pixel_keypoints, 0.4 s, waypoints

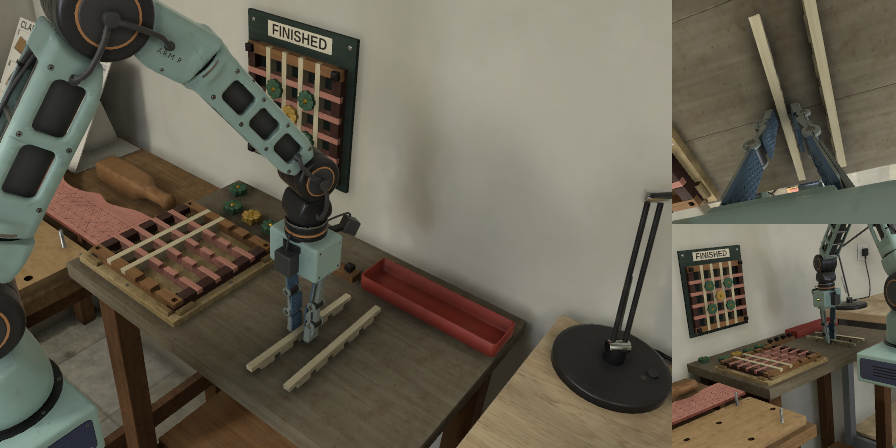R -54 162 1026, -5 84 54, 76 39 -52, 23. Base. Camera 725, 5 -84 -55

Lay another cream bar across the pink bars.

R468560502461643497472654506 B500500500
